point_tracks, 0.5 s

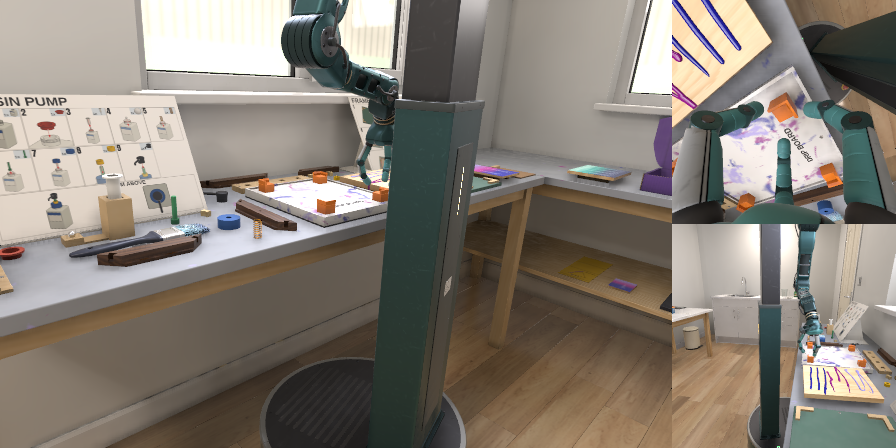R 121 -117 1186, -4 95 31, -33 28 -90, 55, tips 0 -36 152, 30 18 153, -31 18 153. Base. Camera 1086, 5 -95 -31
0: (384.0, 132.3, 1.149)
1: (384.1, 175.8, 1.220)
2: (377.4, 181.3, 1.153)
3: (0.000, -0.036, 0.152)
4: (0.030, 0.018, 0.153)
5: (-0.031, 0.018, 0.153)
base: (0.000, 0.000, 0.000)

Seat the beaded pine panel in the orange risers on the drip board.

0: (385.1, 119.3, 1.139)
1: (385.1, 164.0, 1.210)
2: (378.4, 168.8, 1.143)
4: (0.031, 0.017, 0.153)
